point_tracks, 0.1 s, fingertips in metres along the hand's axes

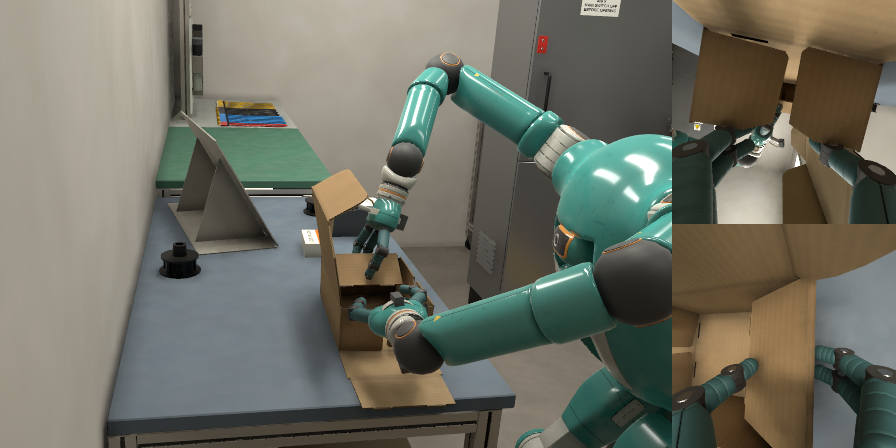R 56 93 1351, -35 94 -4, -25 -5 97, 57, tips 0 -36 141, 12 38 142, -12 38 142. L 78 128 1153, -15 -16 97, -98 13 -13, 59, tips 0 36 144, 12 -41 147, -12 -40 146. Base. Camera 566, 5 -95 -31
0: (384.2, 213.2, 1.356)
1: (369.1, 272.3, 1.313)
2: (357.6, 267.8, 1.388)
3 thumb: (0.000, -0.036, 0.141)
4 index: (0.012, 0.038, 0.142)
5 middle: (-0.012, 0.038, 0.142)
10: (398.7, 320.7, 1.036)
11: (358.5, 302.5, 1.148)
12: (404.2, 295.7, 1.159)
13 thumb: (0.000, 0.036, 0.144)
14 index: (0.012, -0.041, 0.147)
15 middle: (-0.012, -0.040, 0.146)
base: (0.000, 0.000, 0.000)

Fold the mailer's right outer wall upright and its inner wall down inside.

0: (384.2, 218.6, 1.348)
1: (365.1, 278.4, 1.321)
2: (356.3, 270.5, 1.389)
3 thumb: (0.000, -0.033, 0.140)
4 index: (0.012, 0.034, 0.141)
5 middle: (-0.012, 0.035, 0.141)
10: (397.5, 326.8, 1.038)
11: (356.6, 308.7, 1.150)
12: (404.2, 300.9, 1.160)
13 thumb: (0.000, 0.040, 0.145)
14 index: (0.012, -0.040, 0.147)
